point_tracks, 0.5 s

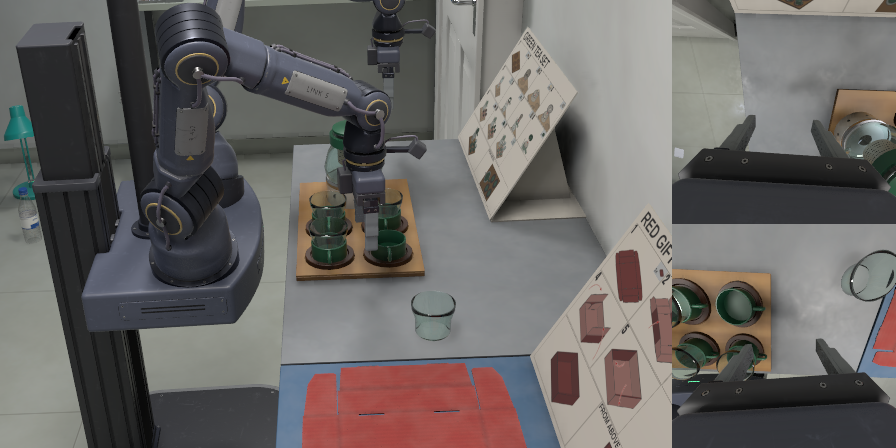R 51 8 1561, 3 88 48, 15 47 -87, 90. L 116 -281 2024, 3 88 47, -3 47 -88, 80. Base. Camera 871, -3 -88 -48
0: (364.1, 163.7, 1.504)
1: (359.6, 212.9, 1.609)
2: (370.9, 243.7, 1.513)
10: (387.2, 42.5, 1.967)
11: (388.0, 103.7, 1.979)
12: (387.2, 87.8, 2.068)
base: (0.000, 0.000, 0.000)

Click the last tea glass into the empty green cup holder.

0: (418.2, 197.7, 1.411)
1: (410.0, 247.8, 1.516)
2: (425.4, 282.7, 1.420)
10: (387.2, 42.5, 1.967)
11: (387.9, 103.8, 1.979)
12: (387.2, 87.7, 2.068)
